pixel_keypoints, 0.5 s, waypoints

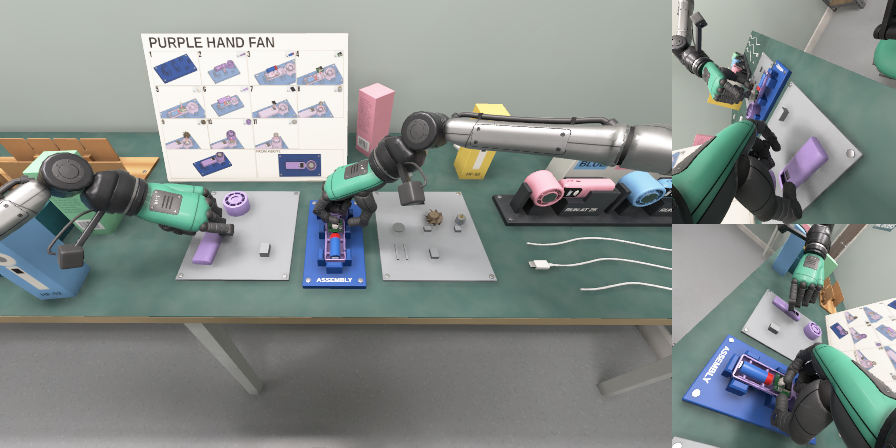R 13 1 543, -3 66 75, -99 -12 7, 5, tips 18 32 107, 18 62 108, 7 43 74, -10 40 66, -22 39 59. L -237 18 555, 7 32 95, -100 -4 9, 28, tips 16 -17 107, 16 -77 107, 6 -43 74, -10 -40 66, -21 -39 59. Base. Head 0 39. Camera 451, 0 -66 -75

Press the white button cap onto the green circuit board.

R510430516514505513498503514t500500499i499500502m500500499r500500499l500500500 L337478500t500500500i500500500m500500500r500500500l500500500 B500500500
